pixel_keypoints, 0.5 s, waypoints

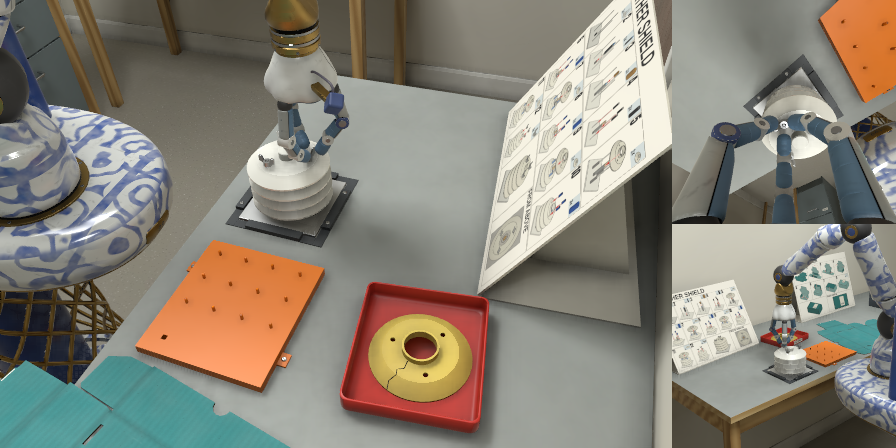R -38 -107 841, 6 72 69, -100 3 5, 15, tips 0 -16 146, 15 5 146, -13 8 146. Base. Camera 614, -6 -72 -69

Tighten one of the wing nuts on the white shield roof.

R463261497479367513463391481t500499500i502504501m497502501 B500500500
